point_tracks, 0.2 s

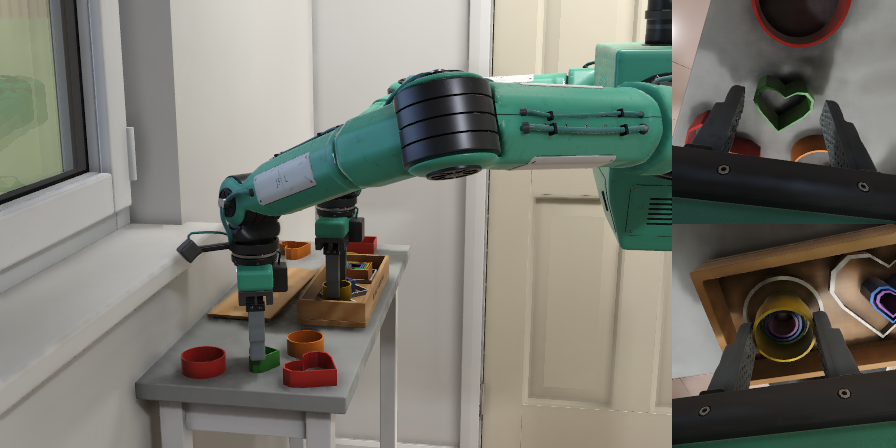R 1 101 1445, 1 97 23, 19 -23 95, 46. L -112 168 1242, 1 97 23, -10 -23 97, 62. Base. Camera 484, -1 -97 -23
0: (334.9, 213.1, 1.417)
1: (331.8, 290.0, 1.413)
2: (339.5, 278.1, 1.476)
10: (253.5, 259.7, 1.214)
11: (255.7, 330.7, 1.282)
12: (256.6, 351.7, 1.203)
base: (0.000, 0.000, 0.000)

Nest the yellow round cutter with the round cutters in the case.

0: (334.8, 216.1, 1.418)
1: (332.3, 292.1, 1.419)
2: (338.8, 281.9, 1.472)
10: (253.7, 262.6, 1.215)
11: (256.0, 333.5, 1.283)
12: (256.9, 354.7, 1.203)
